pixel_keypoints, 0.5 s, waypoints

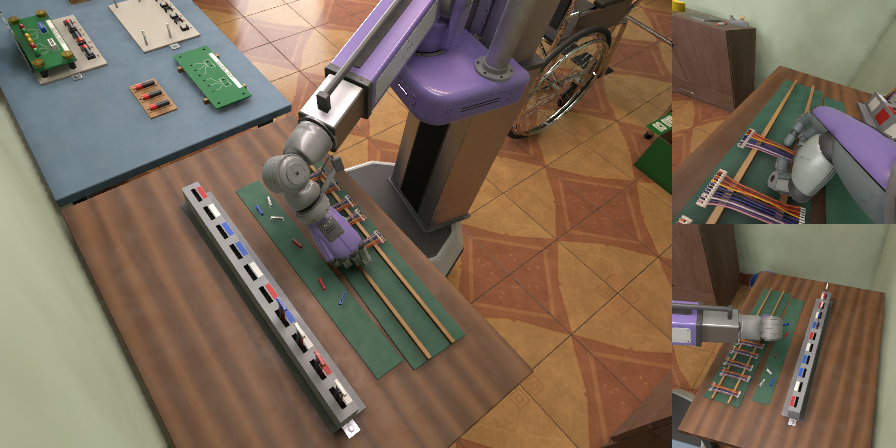R 42 52 929, 29 35 89, 55 70 -45, 5, tips 17 30 104, 18 65 105, 6 36 86, -9 31 78, -18 32 70. Base. Camera 1593, 7 -58 -81

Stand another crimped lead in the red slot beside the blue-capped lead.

R503508501517532499522543502t500505500i501495499m500500500r500500499l500500500 B500500500
